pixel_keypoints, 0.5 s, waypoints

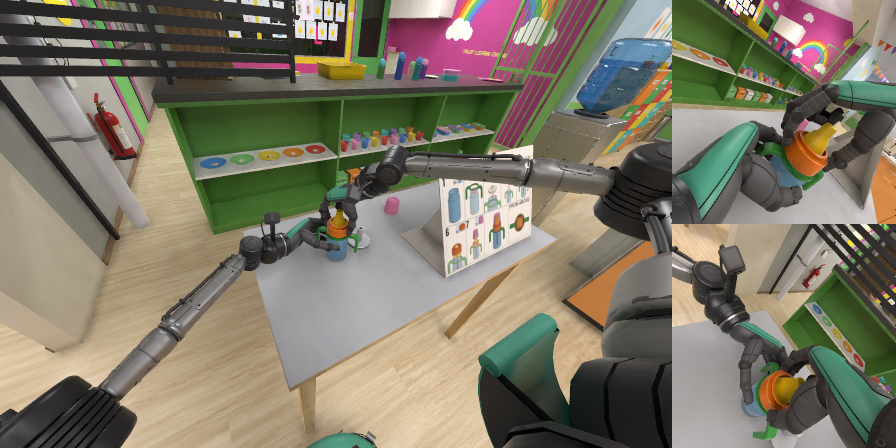R 5 2 582, -6 77 64, -79 -43 44, 51, tips 15 12 124, 25 77 125, 6 78 125, -10 40 61, -21 40 56. L -3 36 612, 94 26 24, 1 65 -76, 54, tips 15 -10 124, 21 -79 125, 4 -79 125, -12 -77 122, -27 -74 109. Base. Head -27 33. Camera 489, 6 -76 -65

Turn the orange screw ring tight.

R505439501502511491502489512t502518498i498490499m500489498r500501496l500500497 L455502500498530510498508491t501471495i499516497m501509498r500503500l500499500 B500500500 E500500
